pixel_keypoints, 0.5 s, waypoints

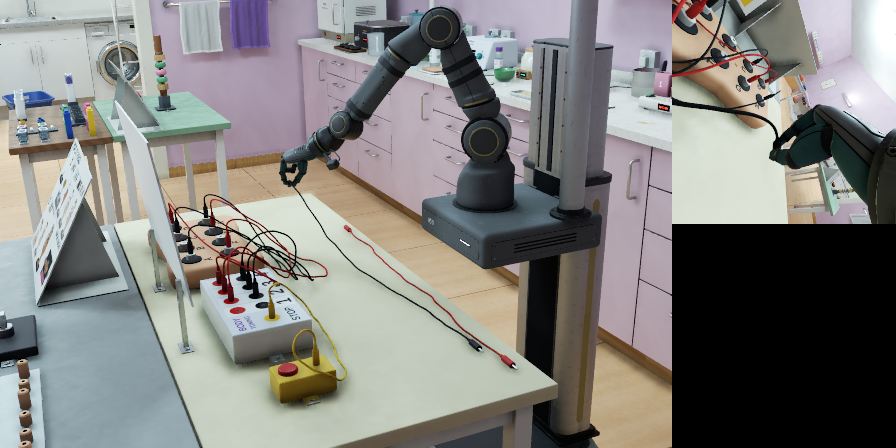R -114 -106 1913, -18 75 64, -97 -22 -1, 1, tips 12 30 105, 13 50 106, 5 37 55. Base. Camera 1456, -4 -94 -34

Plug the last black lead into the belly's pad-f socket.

R409362478398437431394435434t502513495i502487495m500500499 B500500500
